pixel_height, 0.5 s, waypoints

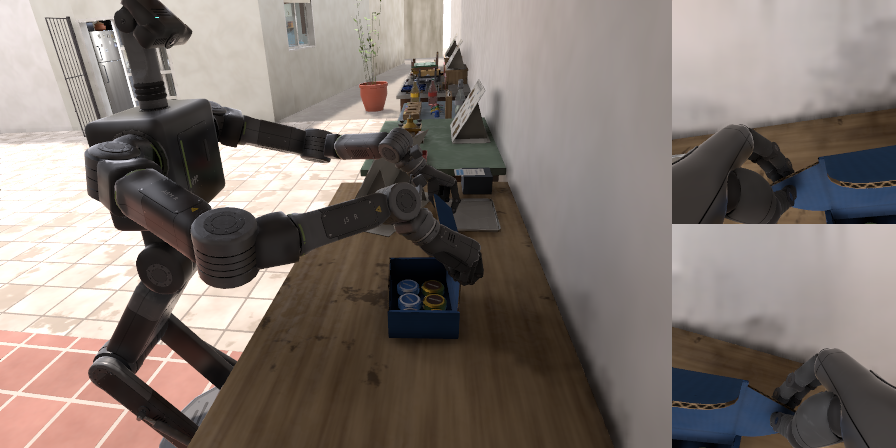R 212 477 740, 15 95 28, 92 -3 -40, 0, tips 15 39 124, 24 51 126, 6 53 125, -10 40 59, -21 40 54. L 249 476 1043, 7 95 -31, -99 2 -17, 0, tips 15 -42 122, 23 -55 124, 6 -57 124, -10 -42 56, -22 -41 51. Base. Camera 664, -3 42 91, 100 8 0

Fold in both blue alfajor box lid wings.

R437277176515542498500t502514495i498492497m499493497r500501497l500501498 L427218176485459500500t502493497i500502499m500506497r500499500l500500500 B500500500
